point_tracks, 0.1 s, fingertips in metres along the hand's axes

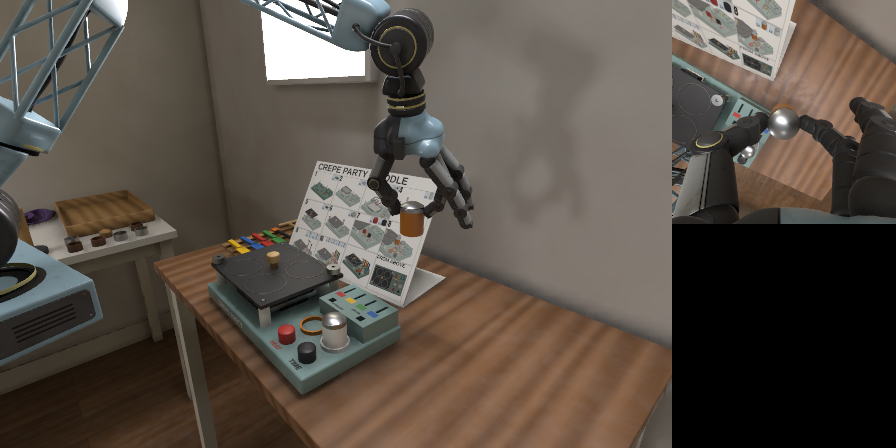R 140 -34 714, 15 83 53, 91 9 -40, 38, tips 0 -32 175, 30 94 176, 0 29 177, -30 98 175. Base. Camera 484, -3 -94 -34
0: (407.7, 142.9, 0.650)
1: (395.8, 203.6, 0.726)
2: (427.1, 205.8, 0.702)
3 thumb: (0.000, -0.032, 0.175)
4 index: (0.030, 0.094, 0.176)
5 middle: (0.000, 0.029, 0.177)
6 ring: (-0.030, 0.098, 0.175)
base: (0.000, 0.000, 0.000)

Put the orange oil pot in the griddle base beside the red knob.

0: (374.7, 145.9, 0.630)
1: (368.0, 208.6, 0.702)
2: (391.7, 210.0, 0.687)
3 thumb: (0.000, -0.019, 0.172)
5 middle: (0.000, 0.009, 0.171)
